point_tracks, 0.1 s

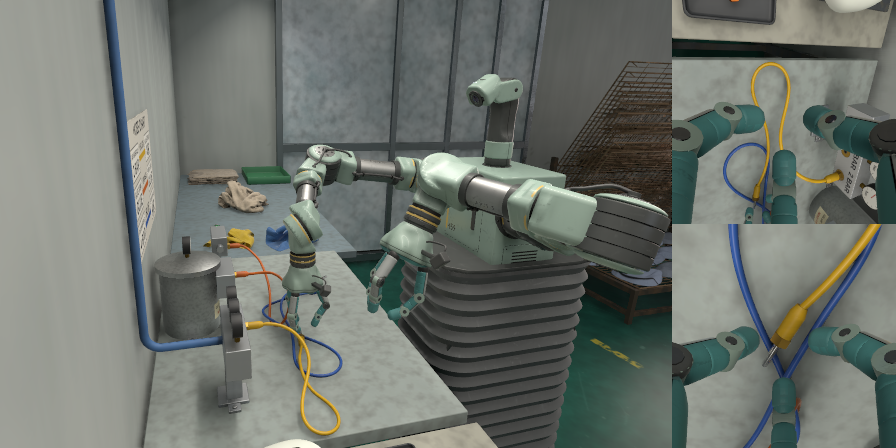R -80 235 1118, -2 96 29, -99 2 -15, 39, tips 0 -28 147, 24 14 146, -24 14 147. L 77 140 801, -43 90 4, -51 -21 -83, 32, tips 0 24 146, 21 -12 147, -21 -12 147. Base. Camera 608, 3 -96 -29
0: (301.6, 274.4, 1.083)
1: (313.8, 320.1, 1.122)
2: (289.1, 321.3, 1.113)
3: (0.000, -0.028, 0.147)
4: (0.024, 0.014, 0.146)
5: (-0.024, 0.014, 0.147)
10: (409.9, 241.7, 0.797)
11: (373.1, 303.7, 0.780)
12: (386.0, 305.5, 0.823)
13: (0.000, 0.024, 0.146)
14: (0.021, -0.012, 0.147)
15: (-0.021, -0.012, 0.147)
base: (0.000, 0.000, 0.000)

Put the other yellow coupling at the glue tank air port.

0: (302.4, 284.2, 1.089)
1: (314.6, 329.4, 1.128)
2: (289.8, 330.5, 1.120)
5: (-0.025, 0.014, 0.147)
10: (410.0, 241.7, 0.797)
11: (373.1, 303.7, 0.780)
12: (386.0, 305.5, 0.823)
13: (0.000, 0.024, 0.147)
